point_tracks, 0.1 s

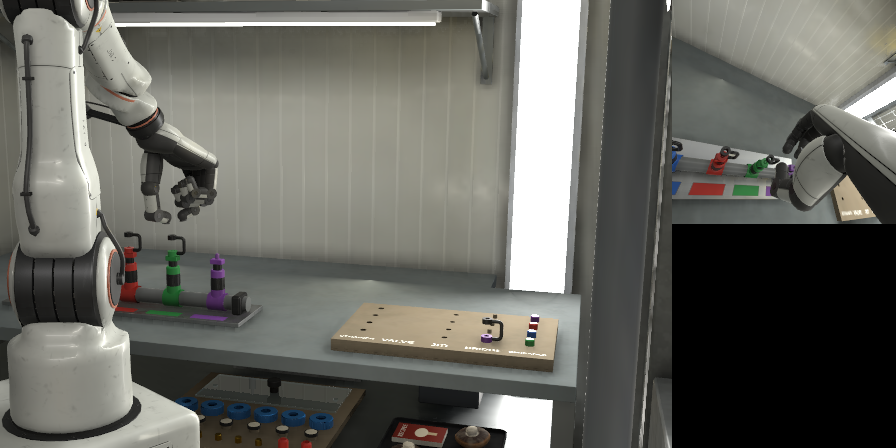R -288 -1 1587, -1 98 19, 61 -14 78, 8, tips 24 45 155, 25 88 157, 9 62 106, -14 57 93, -31 55 85. Base. Camera 472, 1 -98 -19
0: (173.1, 156.2, 1.565)
1: (168.8, 223.8, 1.576)
2: (180.6, 221.6, 1.598)
3: (0.024, 0.045, 0.155)
4: (0.025, 0.088, 0.157)
5: (0.009, 0.062, 0.106)
6: (-0.014, 0.057, 0.093)
7: (-0.031, 0.055, 0.085)
base: (0.000, 0.000, 0.000)

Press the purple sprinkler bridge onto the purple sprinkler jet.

0: (204.1, 161.7, 1.544)
1: (199.7, 230.2, 1.555)
2: (211.3, 227.8, 1.577)
3: (0.024, 0.046, 0.155)
4: (0.024, 0.088, 0.157)
7: (-0.030, 0.055, 0.085)
